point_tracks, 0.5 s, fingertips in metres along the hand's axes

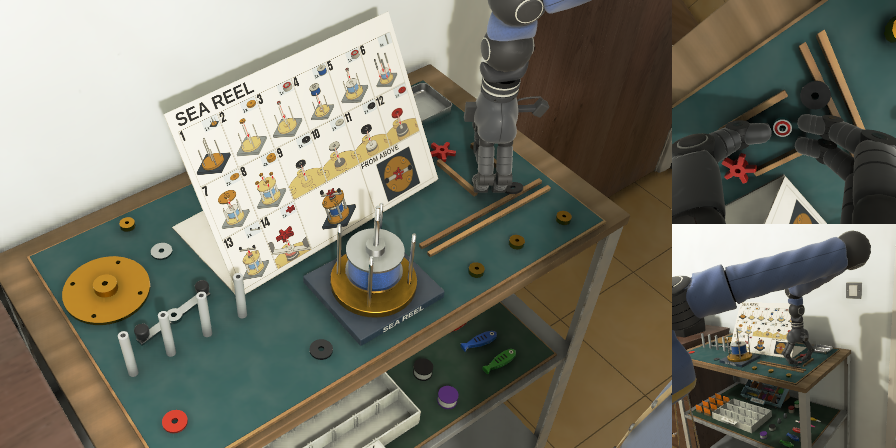R 258 -88 1505, -1 69 72, 3 72 -69, 29, tips 0 -27 158, 15 25 160, -15 25 160. Base. Camera 1039, 1 -69 -72
0: (493.1, 118.8, 1.418)
1: (481.3, 163.0, 1.522)
2: (485.3, 182.2, 1.488)
3 thumb: (0.000, -0.027, 0.158)
4 index: (0.015, 0.025, 0.160)
5 middle: (-0.015, 0.025, 0.160)
base: (0.000, 0.000, 0.000)

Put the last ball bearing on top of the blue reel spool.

0: (492.8, 120.2, 1.421)
1: (481.3, 166.0, 1.521)
2: (484.6, 181.5, 1.494)
3 thumb: (0.000, -0.021, 0.159)
4 index: (0.015, 0.020, 0.160)
5 middle: (-0.015, 0.020, 0.160)
